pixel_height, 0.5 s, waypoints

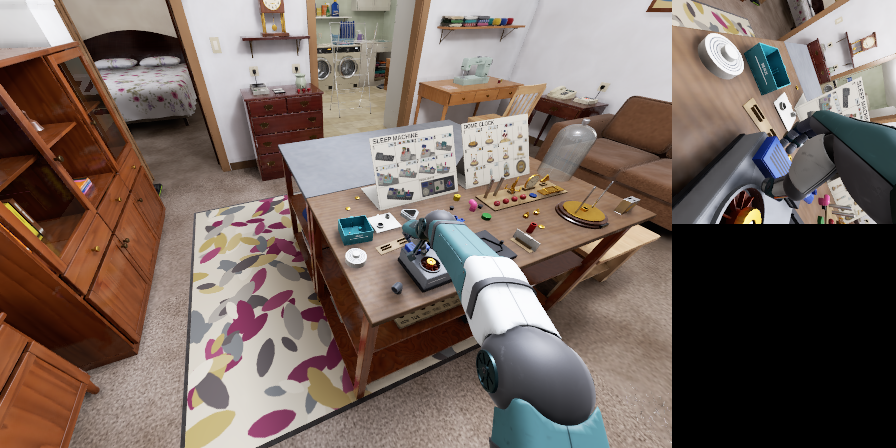R 260 582 583, 37 92 16, -39 0 92, 51, tips 15 14 124, 21 80 126, 4 80 125. Base. Head 63 40. Camera 667, 0 64 76, 100 0 0

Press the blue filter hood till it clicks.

R415245084500500500489t500505501i500494500m500494500 B500500500 E500500
